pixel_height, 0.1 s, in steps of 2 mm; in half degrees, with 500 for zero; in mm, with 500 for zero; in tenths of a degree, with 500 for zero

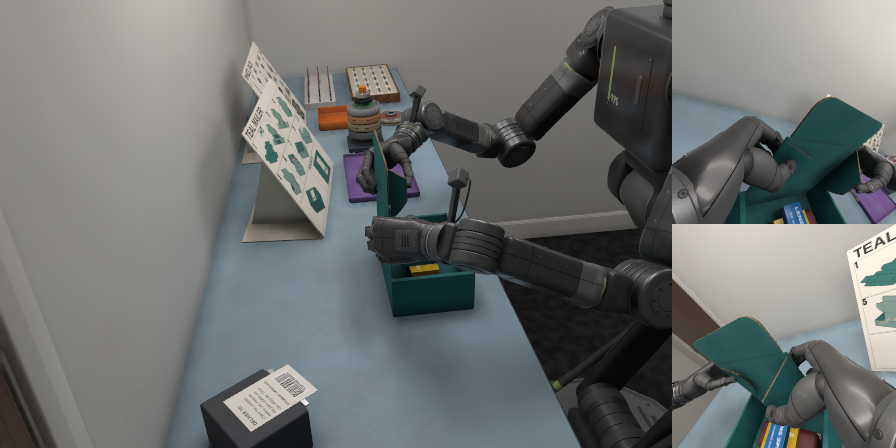R 60 537 1121, 7 37 -93, -100 0 -7, 53, tips 15 8 124, 24 76 126, 6 77 125, -10 40 67, -21 39 60. L 48 540 965, -8 37 93, 100 6 6, 1, tips 19 -37 122, 22 -54 125, 6 -53 125, -12 -54 120, -27 -52 109. Base. Camera 1617, -4 48 87, 100 8 0

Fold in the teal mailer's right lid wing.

R386184539500500500494t501504500i500497500m500497500r500499499l501499499 L388226535499500499499t498471485i497522488m498512493r500502499l500501500 B500500500
